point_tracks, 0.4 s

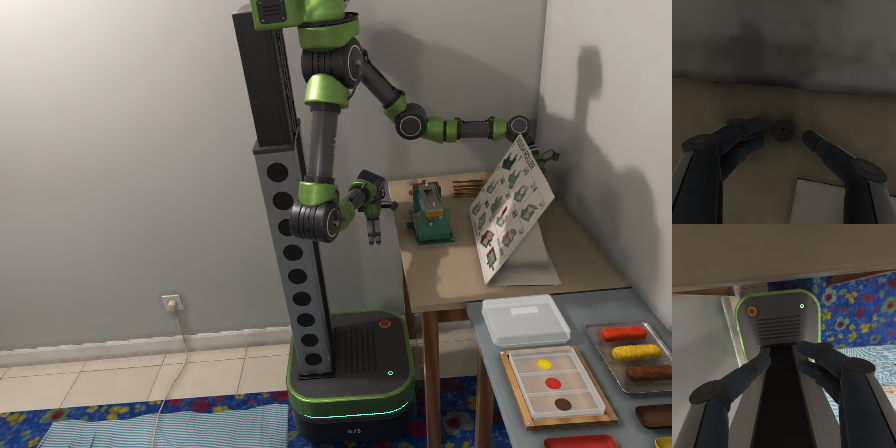R 128 44 1665, 11 88 47, -2 47 -88, 28, tips 0 -24 146, 12 22 147, -12 22 147. L 692 -99 1662, 45 77 44, -1 50 -87, 40, tips 0 28 145, 12 -29 146, -12 -29 146. Base. Camera 1659, -12 -86 -50
0: (370.7, 204.1, 1.609)
1: (373.1, 232.7, 1.686)
2: (373.9, 239.9, 1.644)
3: (0.000, -0.024, 0.146)
4: (0.012, 0.022, 0.147)
5: (-0.012, 0.022, 0.147)
10: (532.7, 163.4, 1.609)
11: (546.0, 197.3, 1.636)
12: (539.7, 189.2, 1.688)
13: (0.000, 0.028, 0.145)
14: (0.012, -0.029, 0.146)
15: (-0.012, -0.029, 0.146)
base: (0.000, 0.000, 0.000)

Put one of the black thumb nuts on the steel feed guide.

0: (370.6, 204.1, 1.609)
1: (373.1, 232.7, 1.686)
2: (373.8, 239.9, 1.644)
3: (0.000, -0.023, 0.146)
10: (533.5, 166.5, 1.615)
11: (546.5, 199.9, 1.643)
12: (540.7, 192.4, 1.692)
13: (0.000, 0.029, 0.146)
14: (0.012, -0.027, 0.147)
15: (-0.012, -0.028, 0.147)
